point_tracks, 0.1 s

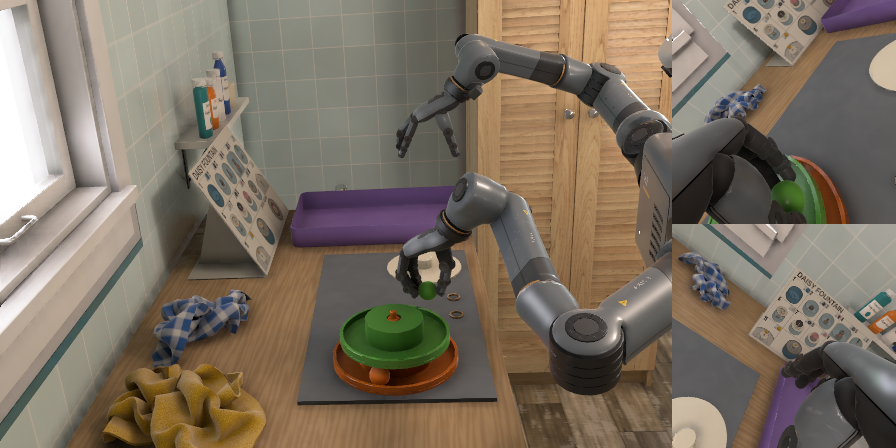R 207 -163 1682, 4 91 41, -98 -4 18, 96, tips 17 -13 122, 29 106 123, 6 107 125, -18 107 121. L 170 115 1401, 8 92 38, 87 11 -47, 29, tips 16 -22 123, 25 -66 125, 6 -68 125, -14 -60 121. Camera 776, -7 -92 -38
0: (428.0, 97.4, 1.632)
1: (453.7, 150.5, 1.671)
2: (401.5, 149.4, 1.692)
3: (0.017, -0.013, 0.122)
4: (0.029, 0.106, 0.123)
5: (0.006, 0.107, 0.125)
6: (-0.018, 0.107, 0.121)
10: (424.0, 225.5, 1.356)
11: (438.8, 286.9, 1.390)
12: (414.4, 282.9, 1.413)
13: (0.016, -0.022, 0.123)
14: (0.025, -0.066, 0.125)
15: (0.006, -0.068, 0.125)
16: (-0.014, -0.060, 0.121)

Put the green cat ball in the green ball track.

0: (428.2, 96.5, 1.633)
1: (453.5, 149.9, 1.672)
2: (401.4, 148.4, 1.693)
10: (408.0, 227.9, 1.314)
11: (419.9, 290.6, 1.351)
12: (402.6, 287.8, 1.367)
13: (0.018, -0.036, 0.121)
14: (0.024, -0.057, 0.123)
15: (0.006, -0.063, 0.124)
